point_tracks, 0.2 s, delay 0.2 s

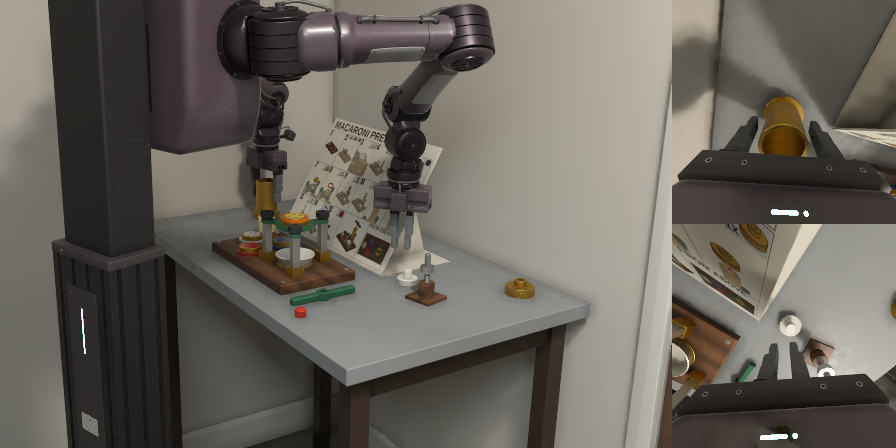R 133 37 1750, -2 96 29, 96 10 -28, 16. L -180 -76 2217, -2 96 29, 70 22 -68, 73. Base. Camera 630, 2 -96 -29
0: (402.4, 184.3, 1.716)
1: (391.6, 240.3, 1.755)
2: (408.6, 242.2, 1.745)
10: (265.4, 147.9, 2.182)
11: (277.4, 197.0, 2.185)
12: (254.2, 190.0, 2.248)
base: (0.000, 0.000, 0.000)

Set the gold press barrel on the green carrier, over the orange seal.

0: (402.4, 184.2, 1.716)
1: (391.6, 240.2, 1.755)
2: (408.6, 242.1, 1.745)
10: (265.0, 147.6, 2.182)
11: (273.2, 195.5, 2.196)
12: (257.5, 190.8, 2.238)
